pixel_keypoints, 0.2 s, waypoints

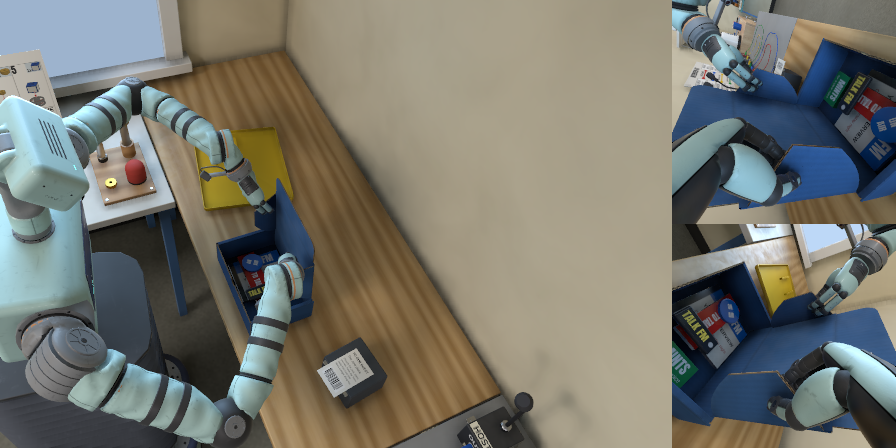R -91 125 1369, 32 45 84, -29 -79 54, 0, tips 13 35 102, 17 46 104, 4 47 103. L -183 -43 1477, 27 36 89, -54 -71 45, 0, tips 14 -36 102, 17 -47 103, 3 -47 103. Base. Camera 1376, 12 -59 -80

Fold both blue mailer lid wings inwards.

R440547500462582500460572500t502514494i500491497m500498499 L409446500t501486494i500509497m500503499 B500500500
